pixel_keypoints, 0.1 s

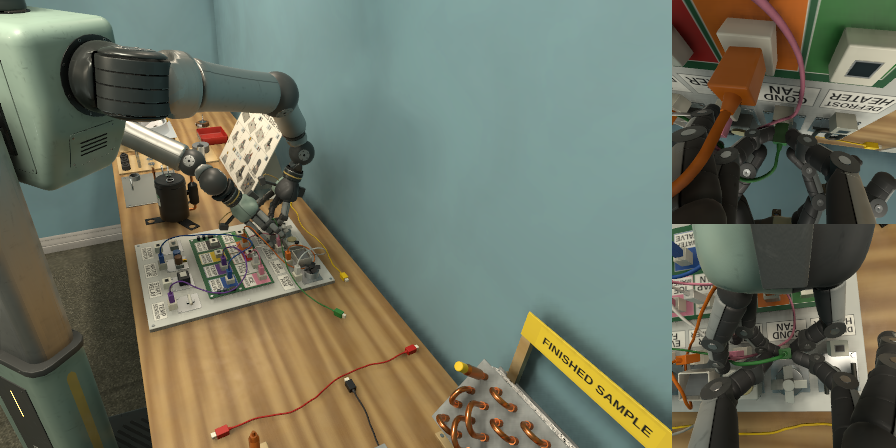R -193 -6 1387, -39 88 25, -43 -42 80, 21, tips 0 -22 145, 23 100 131, 0 17 145, -23 100 131. L -208 12 1395, 58 56 59, -39 -44 81, 8, tips 0 10 141, 23 -78 145, 0 -16 146, -23 -79 144. Base. Camera 807, 5 -85 -53

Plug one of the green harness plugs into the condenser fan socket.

R451442499440501494434489504t500495501i500502498m500512502r500502498 L406471500431502498434506504t500465474i500500500m500557446r500502501 B500500500
